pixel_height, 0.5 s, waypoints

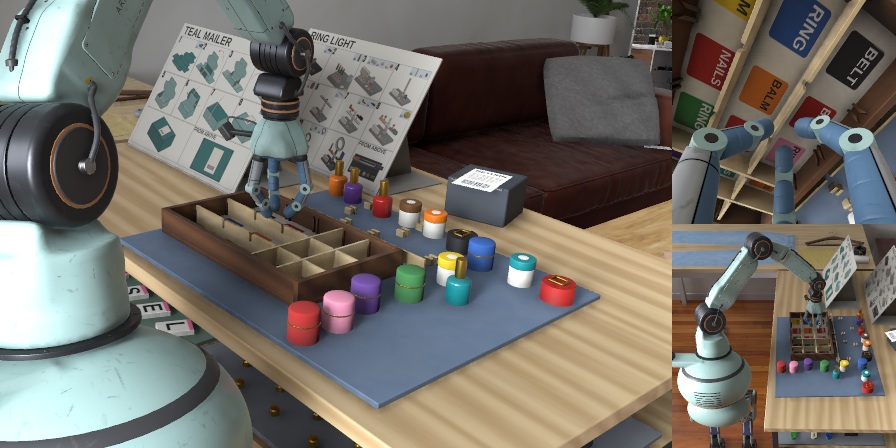R -67 449 1231, 1 100 0, 74 -1 68, 23, tips 0 -19 147, 17 10 146, -17 10 147. Base. Camera 518, 2 36 93, 100 -6 0

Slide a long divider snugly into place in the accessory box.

R276216051500500500498t500502500i498499500m502499500 B500500500
